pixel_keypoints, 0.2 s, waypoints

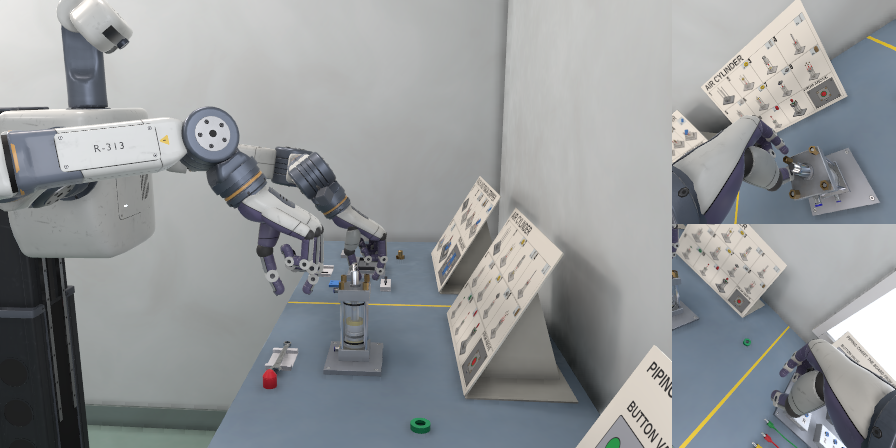R -57 81 817, 1 98 20, 100 -2 8, 12, tips 15 28 124, 16 66 126, 7 44 74, -10 40 66, -22 39 60. L 61 98 1210, 1 98 19, -100 2 -6, 9, tips 15 -30 125, 15 -64 126, 6 -44 74, -10 -41 66, -22 -39 59. Base. Camera 517, -1 -98 -20

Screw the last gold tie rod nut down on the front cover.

R455456500443589500471587500t500500500i500500500m500499500r500500500l500500500 L530484500524573500534571502t500494500i501506500m500500500r500501500l500500500 B500500500
